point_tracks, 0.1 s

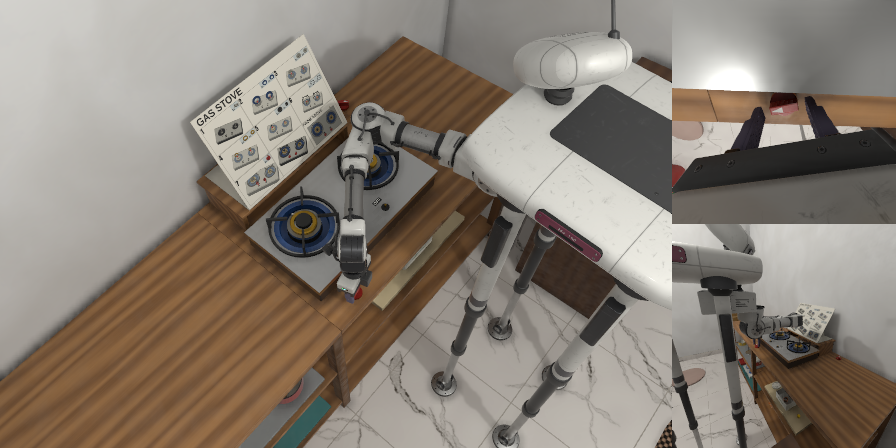R 53 178 1578, 6 53 85, 44 -78 45, 57. Base. Camera 2263, -6 -53 -85
0: (352.9, 267.9, 1.476)
1: (348.5, 299.8, 1.560)
2: (360.4, 276.6, 1.595)
base: (0.000, 0.000, 0.000)

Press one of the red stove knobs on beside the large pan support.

0: (353.1, 269.1, 1.481)
1: (348.7, 300.9, 1.566)
2: (360.4, 277.7, 1.600)
